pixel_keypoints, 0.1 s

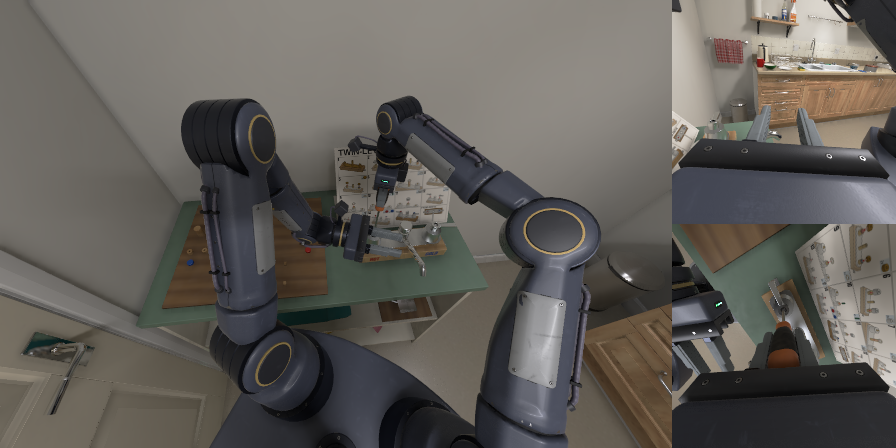R 124 -71 646, 0 62 78, 27 -75 60, 29. L 146 50 578, 98 19 -9, -21 77 -60, 36. Base. Head 25 52. Camera 1584, 0 -62 -79

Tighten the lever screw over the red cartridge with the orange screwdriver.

R552405500546463513544456487 L511515501558544500559516500 B500500500
